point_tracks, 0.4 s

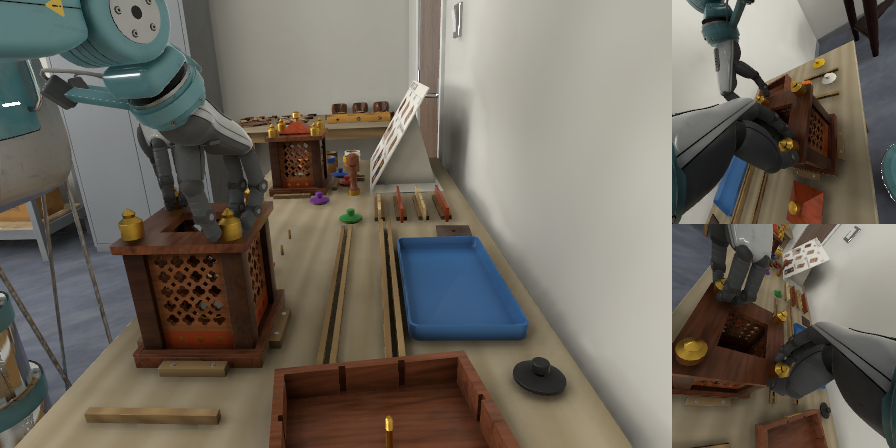R -119 -2 481, 5 94 33, 51 -31 80, 25, tips 15 27 124, 24 67 125, 6 67 125. L -222 -37 598, 5 94 35, -57 -26 78, 17, tips 15 -31 124, 23 -63 125, 6 -63 125. Base. Camera 1153, -5 -94 -34
0: (209.4, 107.5, 0.442)
1: (210.4, 227.3, 0.463)
2: (239.6, 214.6, 0.499)
3: (0.015, 0.027, 0.124)
4: (0.024, 0.067, 0.125)
5: (0.006, 0.067, 0.125)
10: (153.8, 104.1, 0.556)
11: (167.4, 192.6, 0.612)
12: (175.2, 198.3, 0.583)
13: (0.015, -0.031, 0.124)
14: (0.023, -0.063, 0.125)
15: (0.006, -0.063, 0.125)
base: (0.000, 0.000, 0.000)

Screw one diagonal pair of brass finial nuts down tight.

0: (211.4, 106.2, 0.439)
1: (228.2, 226.8, 0.459)
2: (228.5, 213.3, 0.502)
3: (0.015, 0.026, 0.124)
5: (0.006, 0.068, 0.125)
10: (154.1, 103.6, 0.556)
11: (169.1, 193.3, 0.606)
12: (173.8, 196.7, 0.589)
13: (0.017, -0.049, 0.118)
14: (0.023, -0.055, 0.122)
15: (0.006, -0.056, 0.122)
